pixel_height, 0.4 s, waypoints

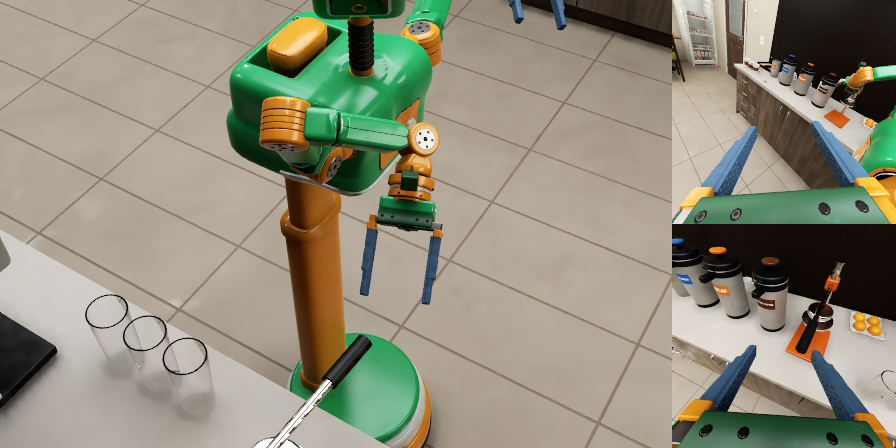R 44 1014 797, -18 56 -81, -97 3 23, 80. L 334 936 1359, 8 32 -94, -92 -33 -20, 80. Camera 1361, -3 73 68, 100 4 0

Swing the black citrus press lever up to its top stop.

R379309320504548501500 L539018425500500500500
